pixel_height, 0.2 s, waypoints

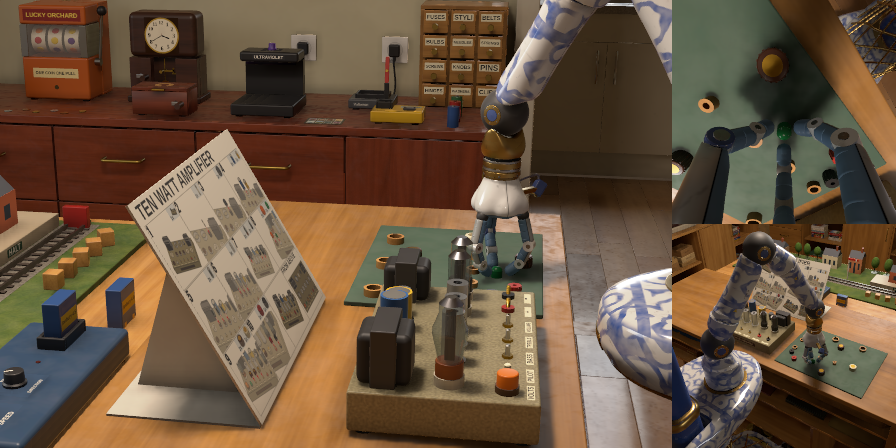R 261 566 1608, 0 100 0, 13 0 -99, 27, tips 0 -21 146, 18 11 146, -18 11 146. Base. Camera 594, 0 30 96, 100 0 0

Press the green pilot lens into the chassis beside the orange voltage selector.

R495266025500500500492t500504500i496497500m504498500 B500500500
